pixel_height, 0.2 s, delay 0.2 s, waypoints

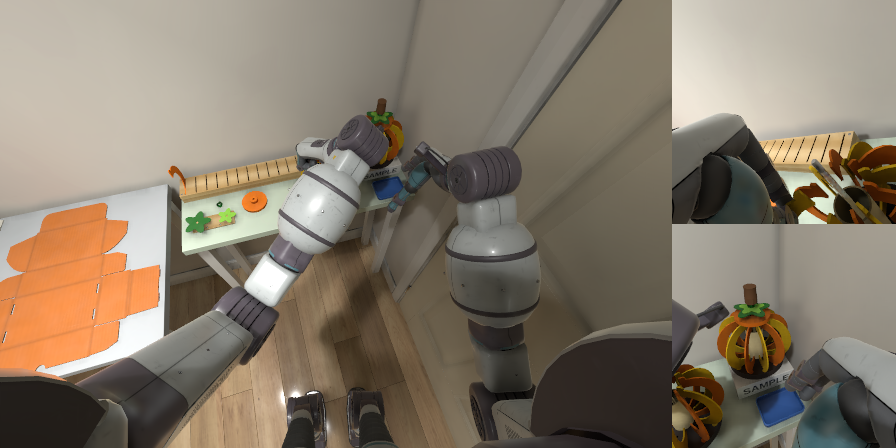R 164 547 433, -47 88 9, 41 12 91, 119, tips 21 -14 152, 30 130 154, 6 130 155. L -67 615 526, -17 99 2, 84 15 -53, 0, tips 22 -51 153, 25 -68 155, 9 -56 78. Base. Camera 758, 0 86 51, 100 0 0

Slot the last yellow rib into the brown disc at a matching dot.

R401185212 L312176137500501500500t503484494i502516494m500500500 B501500500
